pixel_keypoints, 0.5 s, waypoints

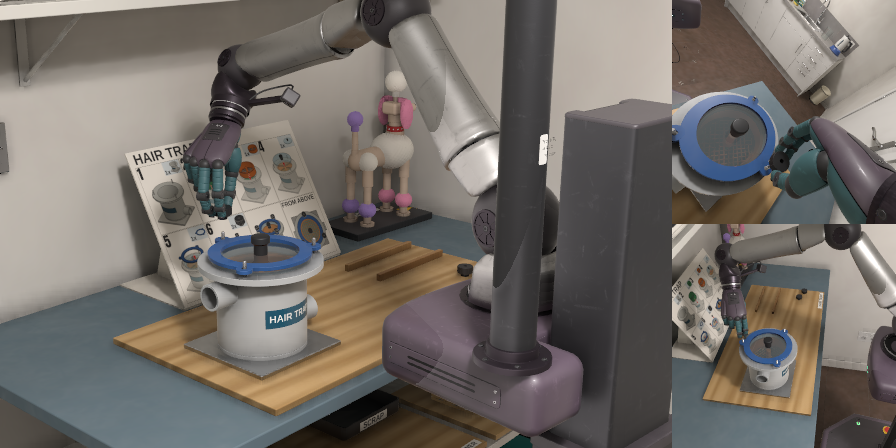R -184 -27 1638, 0 96 30, -36 28 -89, 22, tips 15 28 124, 24 65 126, 6 64 125, -10 42 56, -22 42 51. Base. Camera 685, 0 -96 -29

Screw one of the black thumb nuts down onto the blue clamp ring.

R383371502389477497382483505t501512497i499493498m500496499r500500500l501500500
